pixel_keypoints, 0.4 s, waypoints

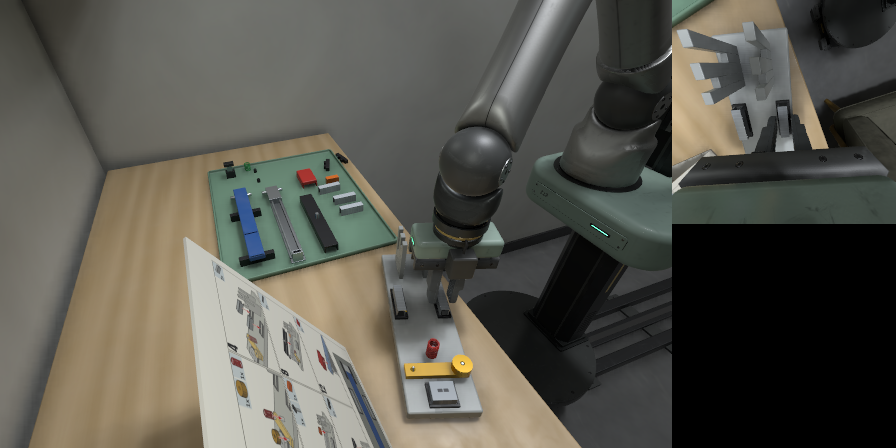R 161 105 550, 2 79 62, 100 -2 0, 20. Camera 469, -2 -78 -62

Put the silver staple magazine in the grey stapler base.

R618458443580562449624559452
